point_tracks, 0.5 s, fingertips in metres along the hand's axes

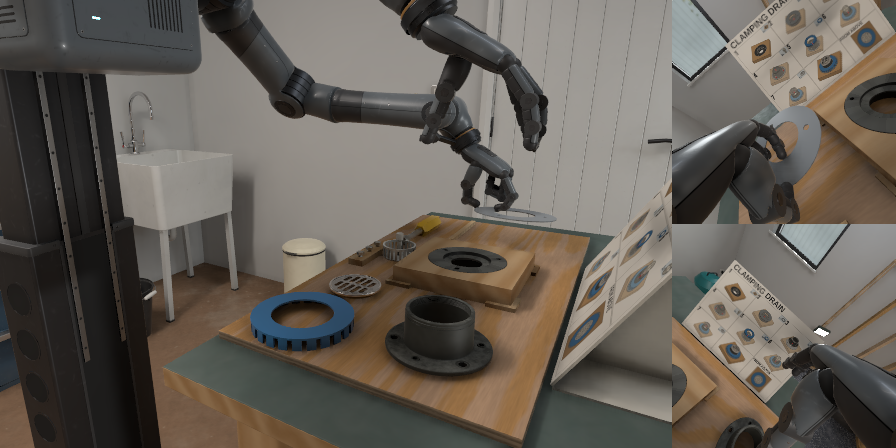R 167 -105 547, 0 96 27, 91 11 -41, 96, tips 17 -13 122, 29 106 123, 6 107 125, -18 107 121. L 315 -30 960, 1 96 26, -84 -14 53, 19, tips 17 -22 108, 26 -69 109, 6 -45 64, -13 -42 57. Base. Camera 319, 0 -96 -27
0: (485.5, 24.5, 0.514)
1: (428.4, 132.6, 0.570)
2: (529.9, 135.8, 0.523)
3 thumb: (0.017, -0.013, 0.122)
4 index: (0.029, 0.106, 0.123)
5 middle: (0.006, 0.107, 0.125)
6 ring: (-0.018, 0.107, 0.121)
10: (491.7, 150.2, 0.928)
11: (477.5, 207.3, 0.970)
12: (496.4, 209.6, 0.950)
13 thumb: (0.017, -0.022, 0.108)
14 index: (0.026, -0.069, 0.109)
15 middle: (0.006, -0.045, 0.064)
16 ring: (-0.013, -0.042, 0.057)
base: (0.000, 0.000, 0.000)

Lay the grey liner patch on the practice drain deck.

0: (485.6, 24.5, 0.514)
1: (428.5, 132.8, 0.570)
2: (530.1, 136.0, 0.522)
10: (454.9, 153.4, 0.824)
11: (444.6, 218.1, 0.860)
12: (457.6, 219.0, 0.853)
13 thumb: (0.018, -0.026, 0.107)
14 index: (0.026, -0.064, 0.107)
16 ring: (-0.013, -0.041, 0.058)
